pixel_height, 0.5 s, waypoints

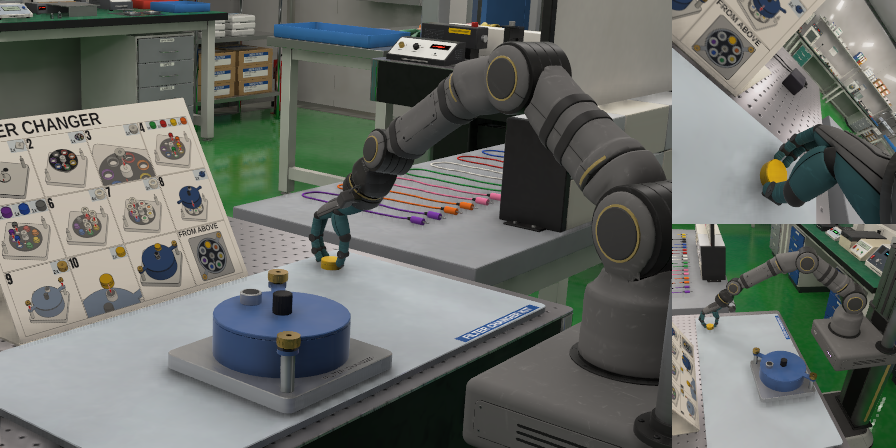R 12 507 1702, 0 100 1, -66 -1 75, 28, tips 13 18 105, 20 58 106, 5 60 105. Base. Camera 537, 1 26 97, 100 -4 0

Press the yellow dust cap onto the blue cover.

R328247050500498500484t501508498i499496499m500496499 B500500500
